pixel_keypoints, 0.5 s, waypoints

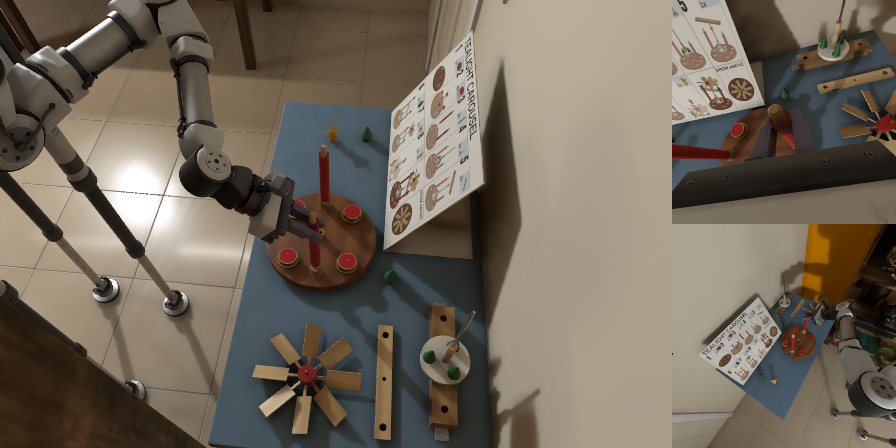R -35 10 890, 76 42 50, -10 83 -54, 20. Base. Camera 940, 0 -54 -84

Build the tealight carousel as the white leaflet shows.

R425473517481503513479526519 B500500500
